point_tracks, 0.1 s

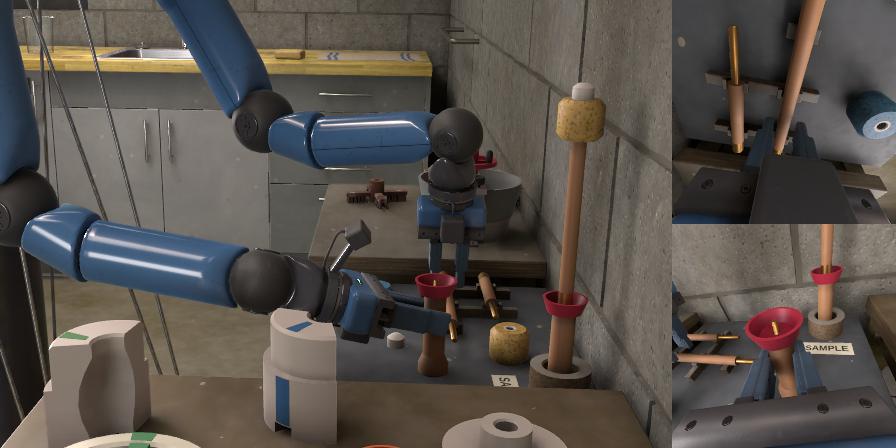R 122 116 1091, 94 22 26, 20 27 -94, 25. L 166 78 1311, 0 90 44, -100 -2 5, 26. Base. Camera 1244, 1 -96 -28
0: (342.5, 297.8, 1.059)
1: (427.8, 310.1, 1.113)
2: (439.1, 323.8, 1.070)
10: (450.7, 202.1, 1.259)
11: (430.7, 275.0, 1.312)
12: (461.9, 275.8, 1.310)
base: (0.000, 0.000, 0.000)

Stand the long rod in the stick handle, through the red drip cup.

0: (342.0, 299.6, 1.060)
1: (430.2, 315.7, 1.102)
2: (435.2, 321.8, 1.083)
10: (449.8, 212.2, 1.265)
11: (430.2, 284.3, 1.319)
12: (461.3, 285.0, 1.316)
